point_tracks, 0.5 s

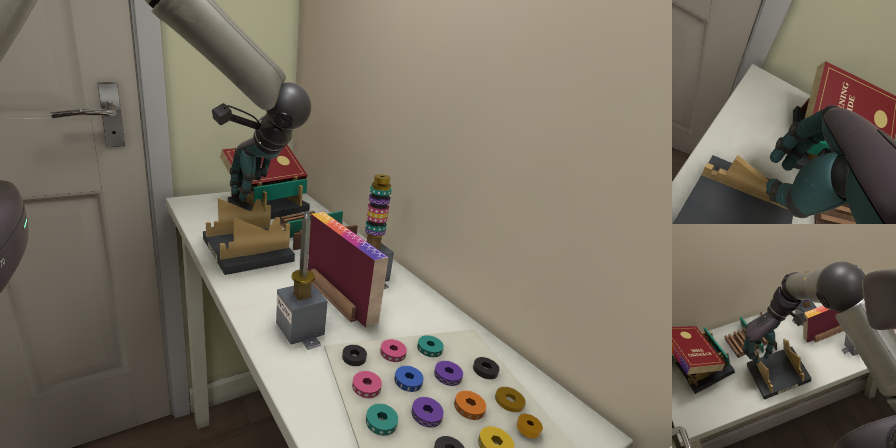R -195 -67 868, -26 89 38, -43 -46 78, 15, tips 15 32 124, 24 62 126, 7 62 125, -10 40 66, -21 39 59. Camera 414, 8 -91 -40
0: (251.2, 134.2, 0.823)
1: (242.5, 194.0, 0.854)
2: (238.2, 187.2, 0.882)
3: (0.015, 0.032, 0.124)
4: (0.024, 0.062, 0.126)
5: (0.007, 0.062, 0.125)
6: (-0.010, 0.040, 0.066)
7: (-0.021, 0.039, 0.059)

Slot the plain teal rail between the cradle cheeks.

0: (298.1, 132.8, 0.859)
1: (294.7, 190.5, 0.897)
2: (287.5, 184.5, 0.921)
4: (0.024, 0.061, 0.126)
5: (0.007, 0.063, 0.125)
